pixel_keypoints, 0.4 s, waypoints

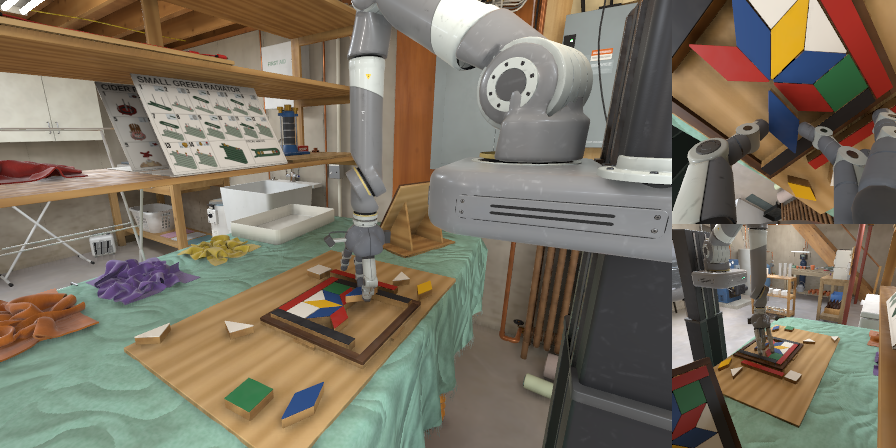R 73 164 884, 1 95 32, -17 -31 94, 38, tips 0 -32 176, 30 116 164, 0 29 178, -30 116 164. Base. Camera 1259, -2 -97 -26

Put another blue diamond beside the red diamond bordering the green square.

R527529501528599509524587493t500502499i500500500m500496500r500500500 B500500500
